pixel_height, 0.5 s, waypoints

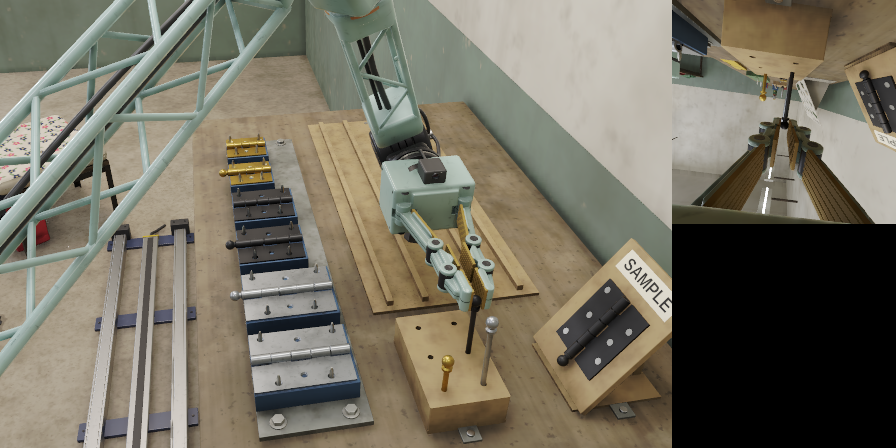R 169 526 645, 18 7 -98, 98 0 18, 13. Base. Camera 659, 0 56 83, 100 -1 0

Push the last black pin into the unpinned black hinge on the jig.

R432247173511501493487 B500500500
